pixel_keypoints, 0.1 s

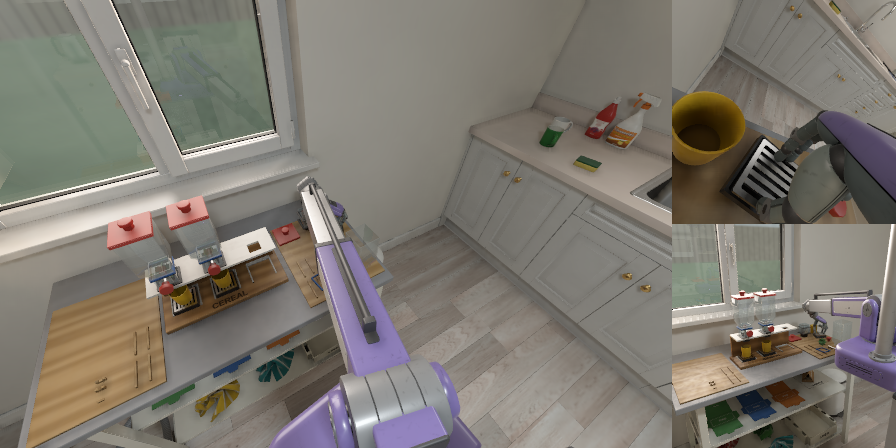R -8 -9 1180, -4 74 67, 99 -8 15, 47, tips 16 11 123, 23 67 122, 6 78 124, -8 29 65, -17 31 57. Base. Camera 874, 0 -71 -71

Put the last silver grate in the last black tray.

R499463503492496504504495502t500510498i500500500m499487497r500500500l501500501 B500500500
